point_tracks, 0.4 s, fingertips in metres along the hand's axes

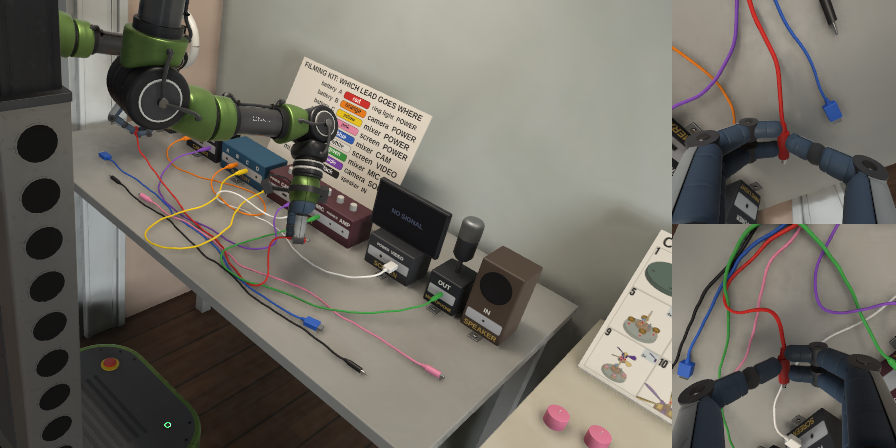R -84 35 1247, -19 83 52, -6 -54 84, 4, tips 0 -11 127, 12 9 130, -12 10 130. L -499 -223 1536, -18 81 55, -97 -5 -25, 3, tips 0 10 126, 12 -10 130, -12 -11 130. Base. Camera 742, 18 -85 -50
0: (303.7, 189.4, 1.185)
1: (293.8, 243.8, 1.237)
2: (293.8, 237.3, 1.257)
3 thumb: (0.000, -0.011, 0.127)
4 index: (0.012, 0.009, 0.130)
5 middle: (-0.012, 0.010, 0.130)
10: (135.2, 88.8, 1.469)
11: (130.3, 133.3, 1.533)
12: (140.0, 134.1, 1.539)
13 thumb: (0.000, 0.010, 0.126)
14 index: (0.012, -0.010, 0.130)
15 middle: (-0.012, -0.011, 0.130)
base: (0.000, 0.000, 0.000)

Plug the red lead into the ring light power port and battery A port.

0: (274.3, 164.3, 1.251)
1: (266.2, 216.0, 1.307)
2: (264.8, 210.9, 1.323)
3 thumb: (0.000, -0.002, 0.121)
4 index: (0.012, 0.001, 0.125)
5 middle: (-0.012, 0.001, 0.125)
10: (138.7, 81.0, 1.505)
11: (131.1, 123.7, 1.569)
12: (139.0, 125.6, 1.572)
13 thumb: (0.000, 0.002, 0.121)
14 index: (0.012, -0.002, 0.125)
15 middle: (-0.012, -0.001, 0.125)
